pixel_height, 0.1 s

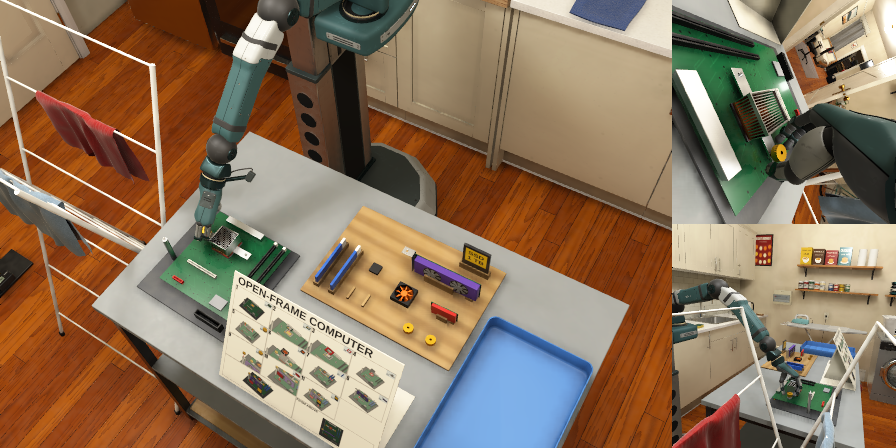R -476 1495 1042, -27 96 8, -28 0 -96, 32, tips 15 23 124, 24 70 126, 6 70 125. Base. Camera 1547, -8 82 57, 100 9 0

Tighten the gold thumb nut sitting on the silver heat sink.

R207228052500500500490t500505500i500494500m500495500 B500500500
